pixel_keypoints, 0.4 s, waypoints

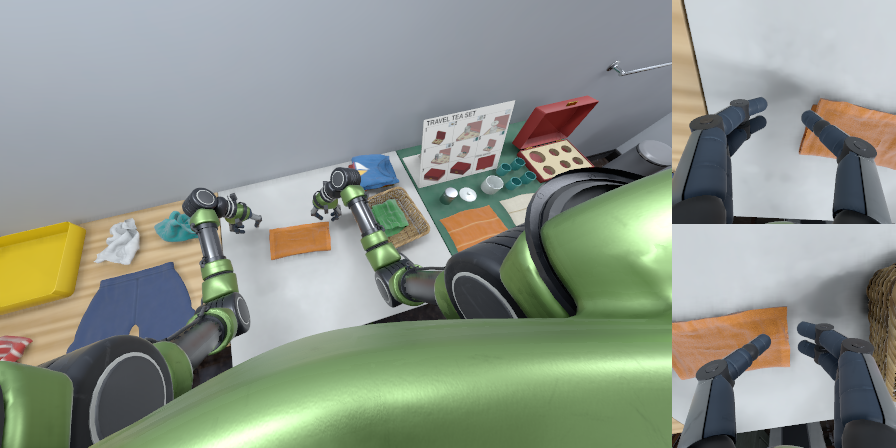R -36 -29 915, 2 46 89, 99 -10 4, 29, tips 0 -23 146, 12 23 147, -12 23 146. L -341 11 896, -1 40 92, 96 -26 13, 38, tips 0 28 146, 12 -26 147, -12 -27 147. Base. Camera 1682, 0 -44 -90

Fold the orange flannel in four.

R472475483469499486484496486t500499500i500501500m500501500 L385497453408509464390519459t500503500i500496500m500496500 B500500500
